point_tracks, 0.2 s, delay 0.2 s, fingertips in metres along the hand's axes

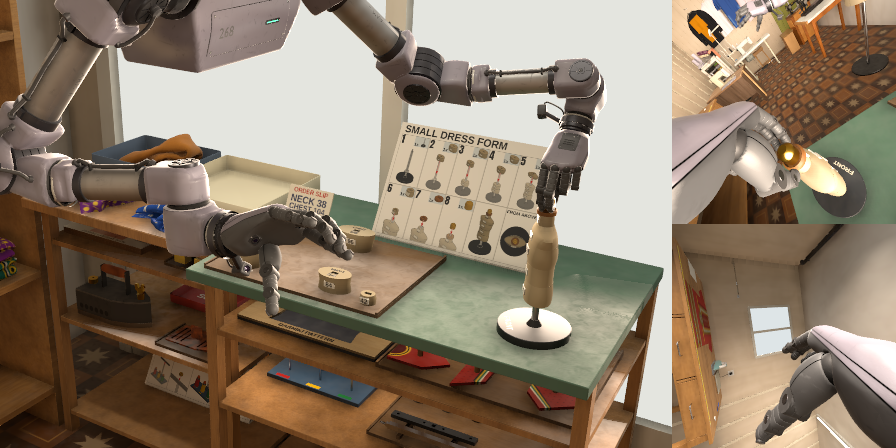R -37 68 1139, 41 62 -67, 76 -64 -13, 96, tips 15 -12 123, 26 105 124, 5 106 125, -16 106 122, -40 102 103. L 415 -45 1741, -2 93 37, 50 -31 81, 37, tips 16 -21 124, 23 -73 125, 5 -73 125, -11 -41 64, -27 -38 57. Base. Camera 896, 2 -93 -38
0: (271.3, 218.0, 1.219)
1: (271.1, 305.4, 1.147)
2: (340.3, 247.8, 1.132)
3 thumb: (0.015, -0.012, 0.123)
4 index: (0.026, 0.105, 0.124)
5 middle: (0.005, 0.106, 0.125)
6 ring: (-0.016, 0.106, 0.122)
7 little: (-0.040, 0.102, 0.103)
10: (556.9, 140.3, 1.696)
11: (554.2, 195.7, 1.764)
12: (545.1, 204.3, 1.718)
13 thumb: (0.016, -0.021, 0.124)
14 index: (0.023, -0.073, 0.125)
15 middle: (0.005, -0.073, 0.125)
16 ring: (-0.011, -0.041, 0.064)
17 little: (-0.027, -0.038, 0.057)
base: (0.000, 0.000, 0.000)

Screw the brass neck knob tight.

0: (271.4, 217.8, 1.219)
1: (271.0, 305.3, 1.147)
2: (340.4, 247.9, 1.132)
10: (558.6, 127.0, 1.687)
11: (557.2, 181.8, 1.762)
12: (545.1, 192.8, 1.702)
13 thumb: (0.015, -0.012, 0.124)
14 index: (0.024, -0.082, 0.125)
15 middle: (0.005, -0.082, 0.125)
16 ring: (-0.011, -0.040, 0.066)
17 little: (-0.027, -0.038, 0.059)
